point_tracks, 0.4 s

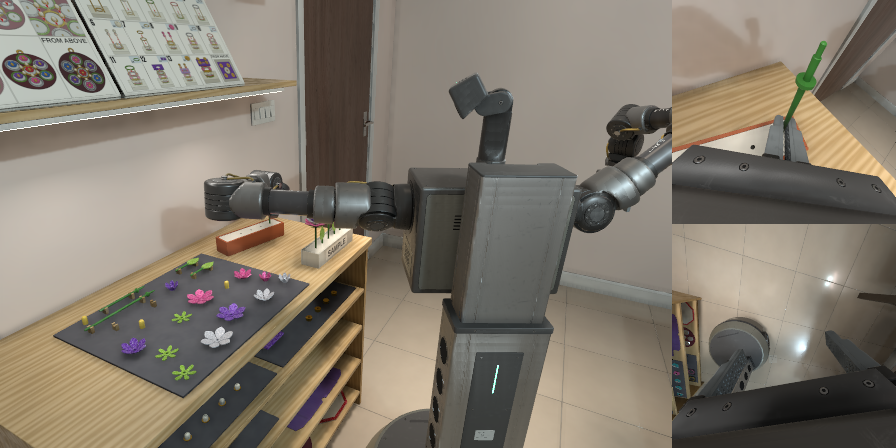R 878 -53 1382, -1 92 38, 100 1 1, 110. L -242 -45 1557, -25 23 94, 95 -11 28, 5. Base. Camera 654, 1 -92 -38
0: (617.2, 170.4, 1.336)
1: (587.3, 206.4, 1.382)
2: (627.4, 206.7, 1.383)
10: (271.9, 201.4, 1.445)
11: (271.6, 210.4, 1.561)
12: (264.8, 211.1, 1.554)
base: (0.000, 0.000, 0.000)

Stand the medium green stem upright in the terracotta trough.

0: (617.2, 170.4, 1.336)
1: (587.3, 206.4, 1.382)
2: (627.4, 206.8, 1.383)
10: (272.1, 204.5, 1.449)
11: (271.1, 213.3, 1.565)
12: (265.6, 213.9, 1.559)
